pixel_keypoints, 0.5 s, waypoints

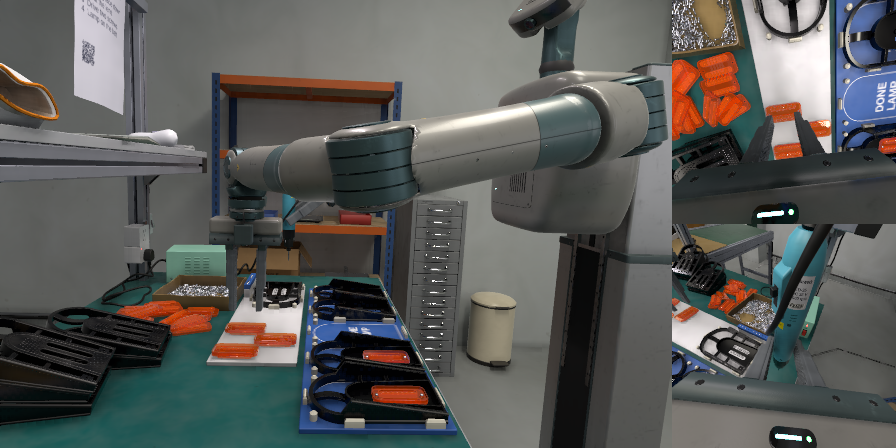R -134 -14 1198, -77 59 -23, -37 -13 92, 36. L -172 153 805, -4 99 13, 100 3 5, 39. Base. Camera 328, 4 -99 -13

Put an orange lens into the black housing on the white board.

R485454500455492504451490496 L410554507437645508382643505 B500500500
